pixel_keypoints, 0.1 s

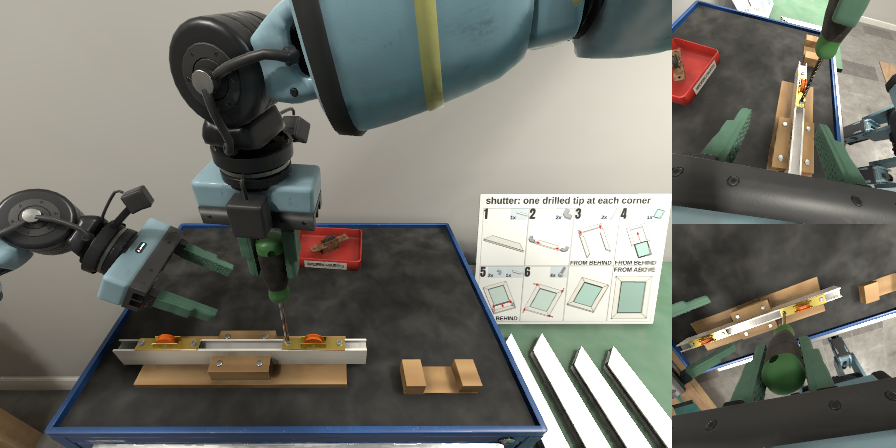R -73 47 355, 0 79 62, 99 7 -9, 34. L -172 93 431, 82 45 35, -1 63 -78, 70. Base. Head 0 38. Camera 479, 0 -79 -61

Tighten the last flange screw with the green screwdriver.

R420429506432558512444569497 L290543499369635499389560499
